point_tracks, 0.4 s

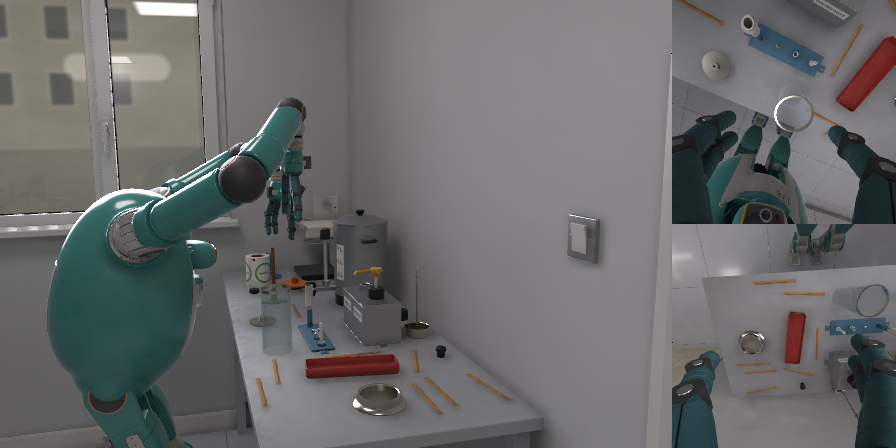R -103 -31 1418, 2 99 15, -23 -14 96, 126, tips 0 -75 146, 12 74 147, -12 74 147. L -159 21 1706, 1 99 15, 58 12 -81, 93, tips 0 54 147, 12 -56 148, -12 -56 148. Base. Camera 614, -2 -99 -15
0: (291.0, 160.6, 1.400)
1: (297.3, 214.1, 1.347)
2: (287.9, 206.9, 1.488)
3: (0.000, -0.075, 0.146)
4: (0.012, 0.074, 0.147)
5: (-0.012, 0.074, 0.147)
10: (279.5, 189.2, 1.688)
11: (290.6, 232.8, 1.660)
12: (271.1, 227.9, 1.752)
13: (0.000, 0.054, 0.147)
14: (0.012, -0.056, 0.148)
15: (-0.012, -0.056, 0.148)
base: (0.000, 0.000, 0.000)

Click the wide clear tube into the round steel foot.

0: (290.8, 160.3, 1.400)
1: (297.2, 213.8, 1.347)
2: (287.8, 206.7, 1.488)
10: (273.1, 219.1, 1.665)
11: (289.9, 263.2, 1.643)
12: (259.7, 257.7, 1.723)
13: (0.000, 0.061, 0.146)
14: (0.012, -0.061, 0.147)
15: (-0.012, -0.061, 0.147)
